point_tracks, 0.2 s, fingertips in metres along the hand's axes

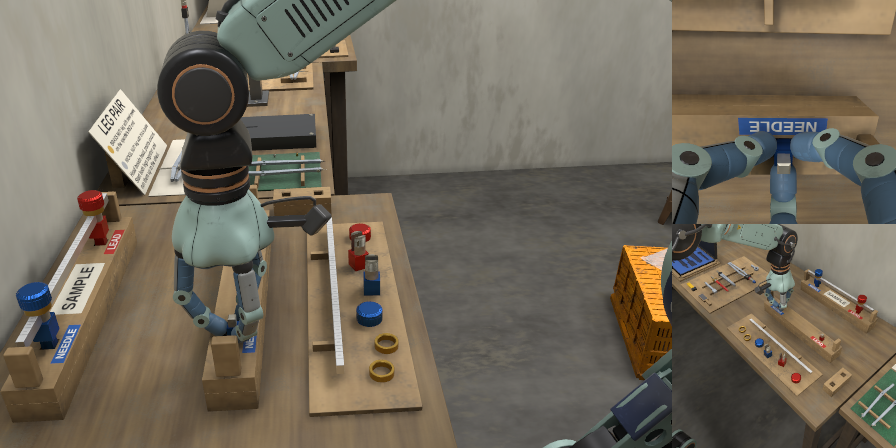R -105 101 667, 2 88 48, -44 44 -78, 12, tips 0 -14 146, 12 7 146, -12 7 145. Camera 477, -3 -86 -50
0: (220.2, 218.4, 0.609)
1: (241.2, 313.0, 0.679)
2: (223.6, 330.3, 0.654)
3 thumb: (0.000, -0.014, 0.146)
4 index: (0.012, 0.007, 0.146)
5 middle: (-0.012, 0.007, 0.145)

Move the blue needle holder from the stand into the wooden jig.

0: (220.3, 219.0, 0.609)
1: (242.1, 312.7, 0.680)
2: (222.8, 331.7, 0.653)
3 thumb: (0.000, -0.016, 0.146)
4 index: (0.014, 0.009, 0.146)
5 middle: (-0.014, 0.008, 0.145)
